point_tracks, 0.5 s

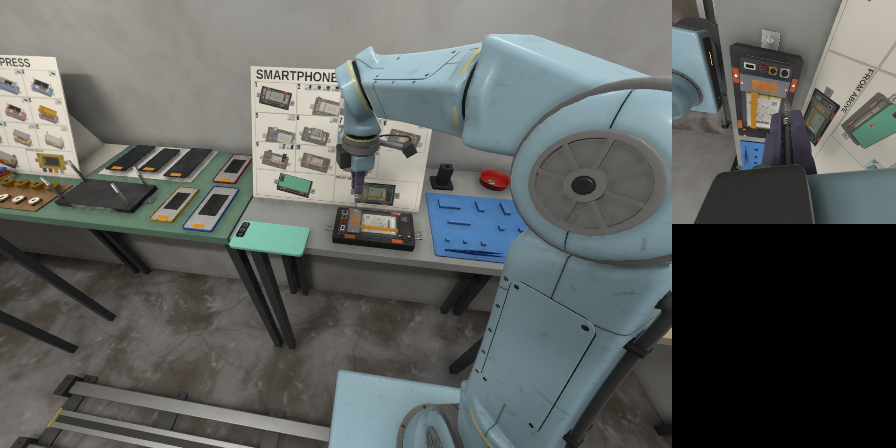R 45 -79 527, 0 70 72, -26 -69 67, 7. Base. Head 8 46. Camera 425, 0 -70 -72
0: (360.6, 130.5, 0.441)
1: (358.7, 189.3, 0.518)
2: (354.6, 181.7, 0.536)
base: (0.000, 0.000, 0.000)
head: (0.141, 0.802)

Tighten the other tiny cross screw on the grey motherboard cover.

0: (361.5, 133.1, 0.445)
1: (360.3, 189.6, 0.525)
2: (354.2, 184.8, 0.537)
